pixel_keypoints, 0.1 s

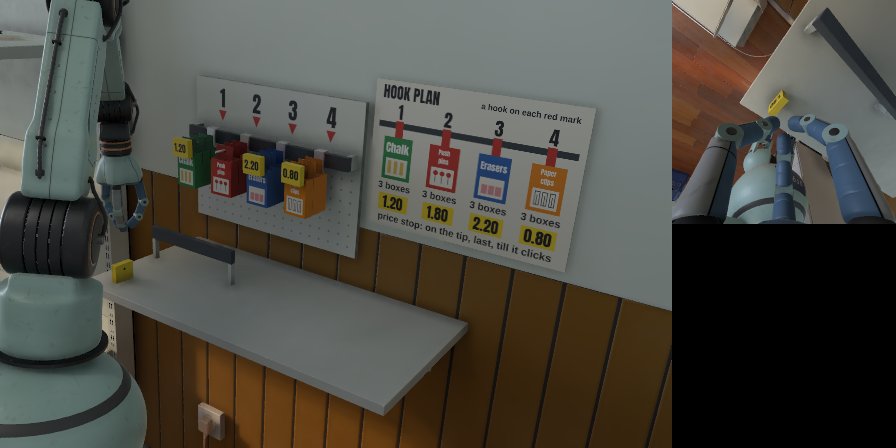R -449 -3 1409, -1 95 32, 92 13 -38, 13, tips 0 -14 146, 12 7 146, -13 7 147. Base. Camera 626, 6 -94 -34

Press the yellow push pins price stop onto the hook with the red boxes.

R278436504277514505286518505t500500500i500500500m500500500 B500500500
